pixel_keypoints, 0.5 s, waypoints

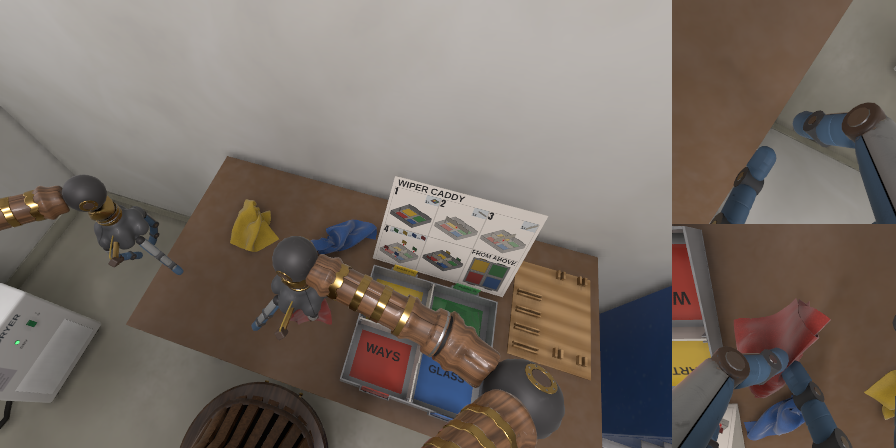R -76 197 887, -1 48 88, -44 -79 42, 0, tips 0 -7 178, 129 0 171, 1 10 178, -116 0 177. L -556 68 1035, -1 48 88, -54 74 -41, 30, tips 0 25 179, 146 0 157, 0 -25 179, -144 0 159. Base. Camera 1090, 0 -48 -88

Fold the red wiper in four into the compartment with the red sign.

R484612471486639473484628474t500528479i501500499m499460466r500500500 L288504500301545498316522502t500500500i500500500m500500500r497500498 B500500500
